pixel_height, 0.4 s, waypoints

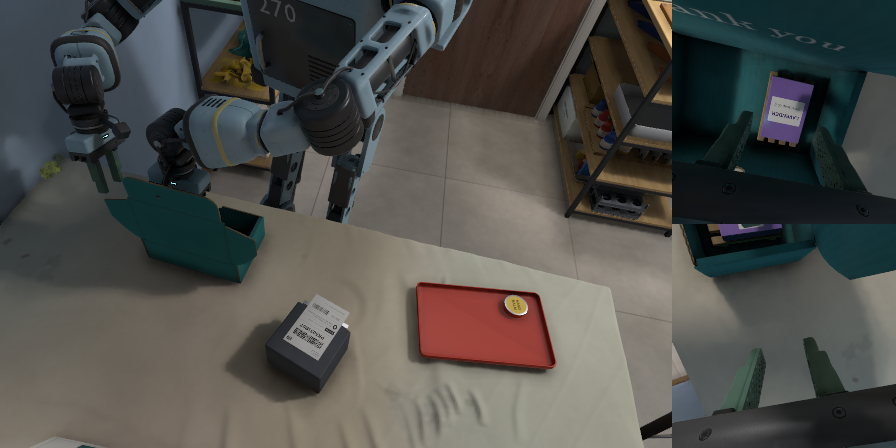R -436 731 695, 6 96 -27, -25 -25 -93, 40. L -275 772 643, -5 99 -13, -96 -1 29, 62. Base. Camera 863, 5 77 64, 100 -7 0

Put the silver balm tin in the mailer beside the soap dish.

R109181132 L212211126501500500500 B500500500
